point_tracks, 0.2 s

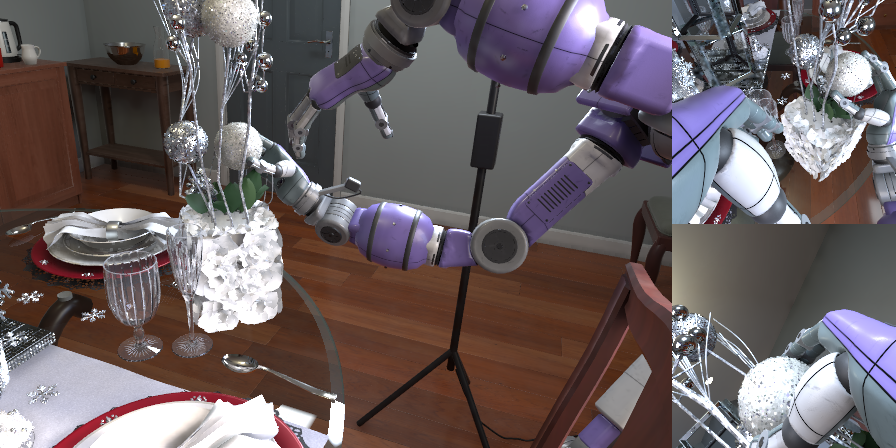R -157 -130 914, -63 -22 -74, -44 -69 57, 75, tips 18 4 125, 22 94 126, 5 94 126, -13 87 122. L 10 -121 735, 7 65 75, 100 -9 -2, 96, tips 15 12 123, 21 -106 124, 4 -106 125, -13 -107 122. Camera 541, 4 -92 -40
0: (291.4, 167.4, 1.003)
1: (252.2, 164.0, 0.886)
2: (233.2, 129.8, 0.941)
3: (0.018, 0.004, 0.125)
4: (0.022, 0.094, 0.126)
5: (0.005, 0.094, 0.126)
6: (-0.013, 0.087, 0.122)
10: (335.8, 55.6, 0.644)
11: (384.8, 129.9, 0.734)
12: (299.9, 137.9, 0.736)
13: (0.015, 0.012, 0.123)
14: (0.021, -0.106, 0.124)
15: (0.004, -0.106, 0.125)
16: (-0.013, -0.107, 0.122)

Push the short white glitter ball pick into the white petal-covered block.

0: (291.0, 167.7, 1.003)
1: (252.8, 166.0, 0.884)
2: (231.9, 128.4, 0.944)
3: (0.015, -0.005, 0.125)
4: (0.021, 0.100, 0.125)
5: (0.004, 0.100, 0.126)
6: (-0.012, 0.099, 0.122)
10: (335.3, 55.9, 0.645)
11: (384.4, 130.1, 0.734)
12: (299.5, 138.2, 0.736)
